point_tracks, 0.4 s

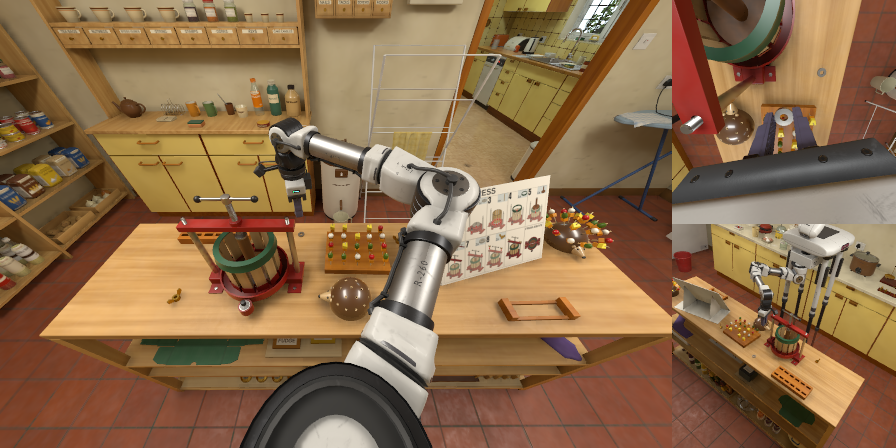R -113 -43 671, 0 72 70, -24 -68 69, 25. Base. Head 0 44. Camera 667, 0 -72 -69
0: (292.2, 173.8, 0.587)
1: (298.4, 213.4, 0.656)
2: (296.5, 203.9, 0.687)
base: (0.000, 0.000, 0.000)
head: (0.000, 0.768)

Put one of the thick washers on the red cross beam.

0: (281.2, 156.8, 0.486)
1: (290.2, 202.7, 0.563)
2: (287.7, 198.2, 0.576)
